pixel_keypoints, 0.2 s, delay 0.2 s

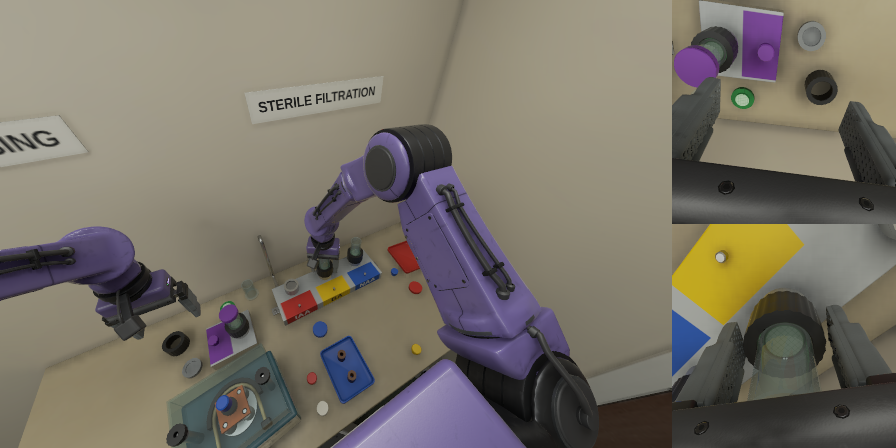R -38 143 746, 0 73 69, -100 -6 6, 64. L -349 197 465, 0 73 69, -90 30 -31, 94. Base. Camera 696, 0 -73 -69

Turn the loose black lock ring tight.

R486527500495550536479575463 L297594500
